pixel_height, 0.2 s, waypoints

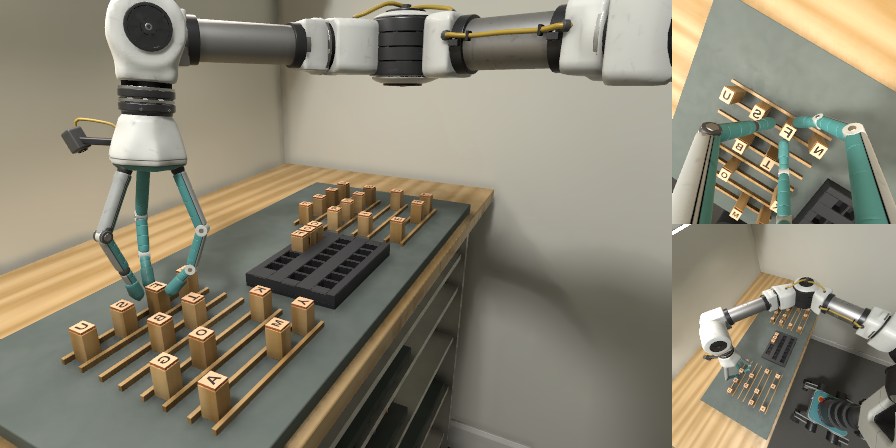R -226 276 509, -7 99 -14, 47 15 87, 29, tips 0 -20 199, 18 11 200, -18 11 199. Base. Camera 339, 0 36 93, 100 1 0

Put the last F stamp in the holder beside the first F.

R151289058500500500482t500508500i493496500m507496500 B500500500
